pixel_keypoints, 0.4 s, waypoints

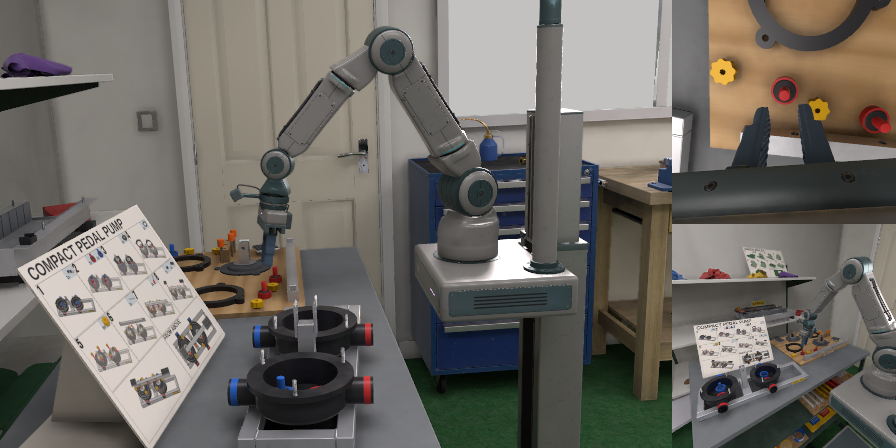R -160 81 1631, -13 98 17, -26 -20 94, 24. Base. Camera 1399, -4 -97 -22

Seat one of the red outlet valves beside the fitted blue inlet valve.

R434513506 B500500500
